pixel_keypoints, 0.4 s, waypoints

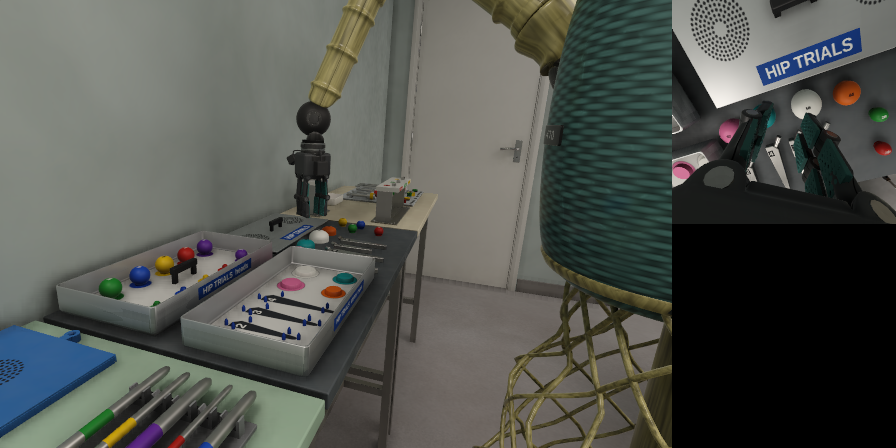R -64 -41 1026, -3 97 24, 81 -12 57, 40. Base. Camera 320, 4 -97 -25

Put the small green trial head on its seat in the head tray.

R504405578497470570507465583 B500500500
